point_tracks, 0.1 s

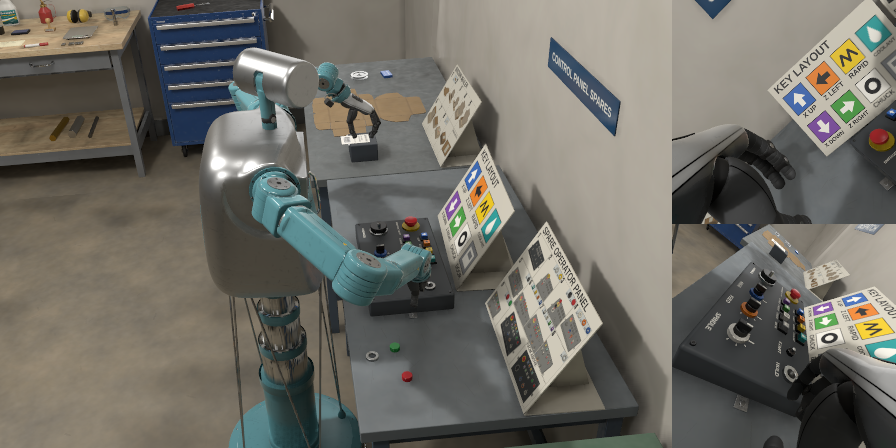R 216 196 1934, 7 85 52, 29 -52 80, 27, tips 16 18 107, 16 76 108, 7 43 74. L 87 -289 2330, 6 85 52, -99 10 -3, 38, tips 15 -20 124, 24 -73 126, 6 -74 125. Base. Camera 1304, -6 -85 -53
0: (415.9, 259.6, 1.871)
1: (414.6, 302.0, 1.915)
2: (418.0, 291.4, 1.952)
3: (0.016, 0.018, 0.107)
4: (0.016, 0.076, 0.108)
5: (0.007, 0.043, 0.074)
10: (360.4, 97.6, 2.267)
11: (353.1, 133.6, 2.329)
12: (371.2, 131.9, 2.331)
13: (0.015, -0.020, 0.124)
14: (0.024, -0.073, 0.126)
15: (0.006, -0.074, 0.125)
base: (0.000, 0.000, 0.000)

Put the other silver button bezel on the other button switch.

0: (404.2, 274.9, 1.845)
1: (403.8, 317.7, 1.888)
2: (405.6, 306.5, 1.927)
